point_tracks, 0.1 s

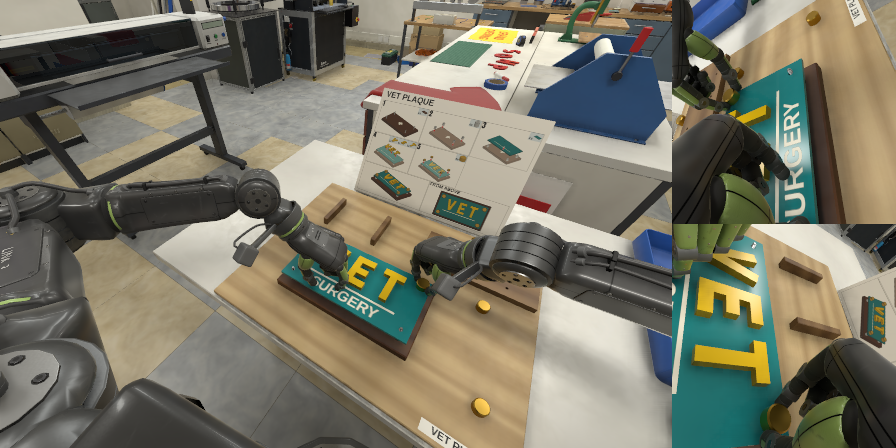R 172 115 537, 0 71 71, -45 -63 63, 9, tips 16 30 124, 16 64 126, 7 45 75, -10 41 67, -22 40 61. L -20 116 538, 1 71 70, -98 -15 16, 21, tips 15 -21 124, 15 -71 125, 6 -43 74, -10 -40 66, -21 -39 59. Base. Camera 531, 0 -71 -70
0: (439.5, 241.4, 0.452)
1: (428.0, 287.7, 0.528)
2: (418.1, 276.2, 0.546)
3: (0.016, 0.030, 0.124)
4: (0.016, 0.064, 0.126)
5: (0.007, 0.045, 0.075)
6: (-0.010, 0.041, 0.067)
7: (-0.022, 0.040, 0.061)
10: (322.2, 241.7, 0.454)
11: (314.7, 280.4, 0.541)
12: (334.8, 284.2, 0.535)
13: (0.015, -0.021, 0.124)
14: (0.015, -0.071, 0.125)
15: (0.006, -0.043, 0.074)
16: (-0.010, -0.040, 0.066)
17: (-0.021, -0.039, 0.059)
base: (0.000, 0.000, 0.000)

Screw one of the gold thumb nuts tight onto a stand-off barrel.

0: (439.3, 241.0, 0.453)
1: (428.9, 288.6, 0.526)
2: (417.2, 275.0, 0.548)
3: (0.017, 0.025, 0.124)
4: (0.015, 0.068, 0.126)
10: (321.2, 247.3, 0.464)
11: (316.7, 285.3, 0.550)
12: (329.1, 287.8, 0.546)
13: (0.013, -0.025, 0.124)
14: (0.016, -0.065, 0.124)
15: (0.006, -0.043, 0.075)
